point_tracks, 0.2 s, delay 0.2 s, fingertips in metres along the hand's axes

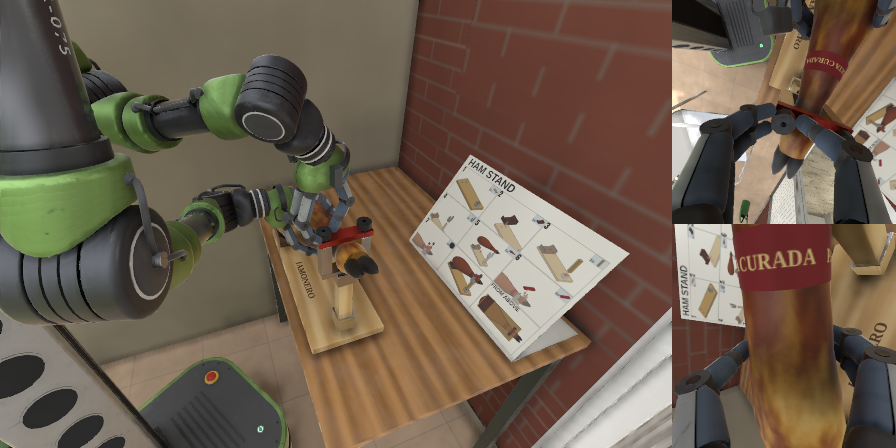R -28 13 729, 76 43 49, -51 86 4, 78, tips 0 -43 145, 12 50 147, -12 56 146. L -22 9 547, -1 80 60, 80 -35 49, 23, tips 0 22 145, 12 -17 146, -12 -20 147. Base. Camera 646, 0 -79 -61
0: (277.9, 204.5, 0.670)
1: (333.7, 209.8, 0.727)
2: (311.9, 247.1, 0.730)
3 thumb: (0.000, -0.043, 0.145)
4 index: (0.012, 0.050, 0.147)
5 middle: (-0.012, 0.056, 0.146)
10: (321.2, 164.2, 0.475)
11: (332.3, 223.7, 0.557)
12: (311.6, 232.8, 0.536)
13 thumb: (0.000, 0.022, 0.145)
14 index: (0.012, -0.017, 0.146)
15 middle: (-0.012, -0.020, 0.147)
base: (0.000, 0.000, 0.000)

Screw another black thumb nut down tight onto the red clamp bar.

0: (277.1, 202.6, 0.667)
1: (331.5, 211.4, 0.724)
2: (312.5, 243.2, 0.726)
3 thumb: (0.000, -0.014, 0.139)
4 index: (0.012, 0.019, 0.143)
5 middle: (-0.012, 0.021, 0.143)
10: (320.9, 163.9, 0.473)
11: (322.9, 218.1, 0.568)
12: (321.5, 238.1, 0.524)
13 thumb: (0.000, 0.027, 0.145)
14 index: (0.012, -0.025, 0.146)
15 middle: (-0.012, -0.026, 0.147)
